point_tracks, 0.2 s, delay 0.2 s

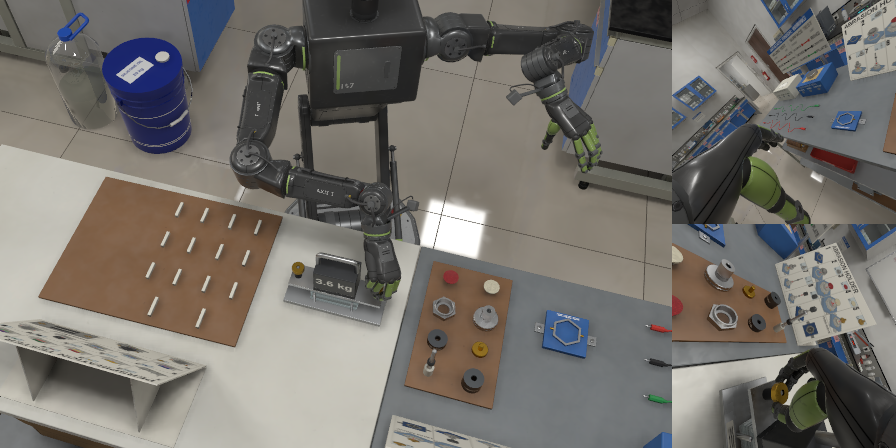R 94 146 1605, -26 63 73, 45 75 -49, 21, tips 14 28 124, 24 65 125, 6 62 125, -10 40 63, -21 39 57. L 530 -157 1611, 14 71 69, -60 -49 63, 96, tips 15 12 123, 21 -106 124, 4 -106 125, -13 -107 122, -28 -104 102. Base. Camera 1510, 2 -56 -83
0: (392.6, 255.1, 1.517)
1: (371.5, 279.5, 1.615)
2: (379.9, 293.5, 1.595)
3: (0.014, 0.028, 0.124)
4: (0.024, 0.065, 0.125)
5: (0.006, 0.062, 0.125)
6: (-0.010, 0.040, 0.063)
7: (-0.021, 0.039, 0.057)
10: (569.0, 112.6, 1.528)
11: (544.5, 144.5, 1.647)
12: (585.1, 166.2, 1.574)
13: (0.015, 0.012, 0.123)
14: (0.021, -0.106, 0.124)
15: (0.004, -0.106, 0.125)
16: (-0.013, -0.107, 0.122)
17: (-0.028, -0.104, 0.102)
base: (0.000, 0.000, 0.000)

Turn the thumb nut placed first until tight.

0: (395.3, 258.3, 1.512)
1: (375.6, 281.6, 1.611)
2: (378.1, 291.0, 1.597)
3: (0.020, 0.065, 0.108)
4: (0.021, 0.045, 0.118)
5: (0.005, 0.047, 0.117)
6: (-0.010, 0.040, 0.059)
7: (-0.021, 0.040, 0.054)
10: (569.1, 112.7, 1.528)
11: (544.6, 144.6, 1.648)
12: (585.1, 166.3, 1.575)
